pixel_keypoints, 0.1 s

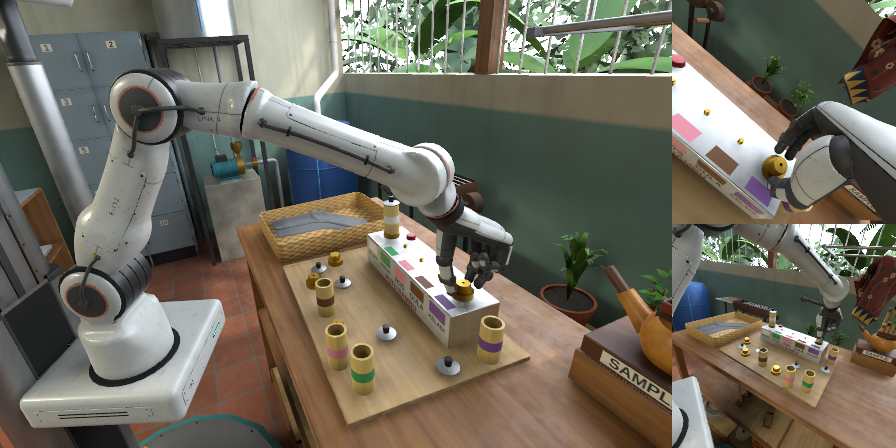R 261 118 736, 7 92 40, 89 -24 39, 39, tips 21 36 177, 34 97 178, 9 97 178, -14 57 94, -30 56 84. Base. Camera 568, -7 -91 -42

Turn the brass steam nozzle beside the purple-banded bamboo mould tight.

R629506498617593494633575509t500500500i500500500m500501500r500500500l500500500 B500500500
